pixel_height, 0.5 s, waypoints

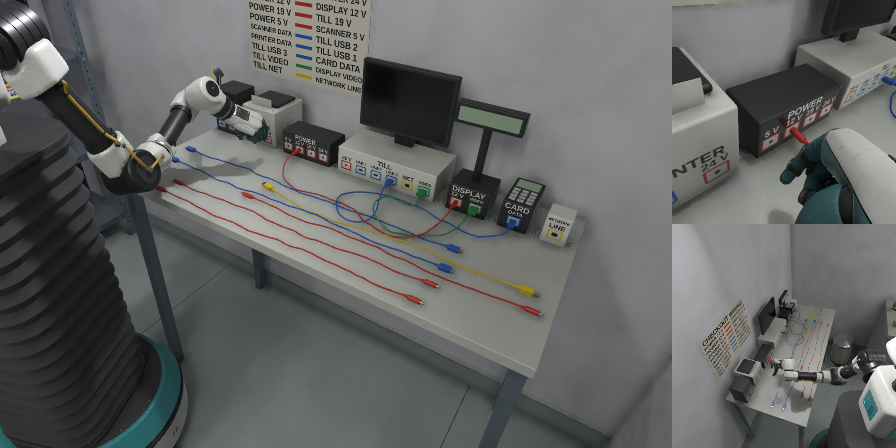R -232 617 1284, -1 89 45, 100 2 -1, 36, tips 15 10 125, 15 78 126, 7 43 75, -10 40 66, -21 39 60. Base. Camera 695, 2 59 81, 100 -3 0

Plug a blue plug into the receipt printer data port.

R226134078503455500482t500513498i501483498m500500499r500501500l500500499 B500500500
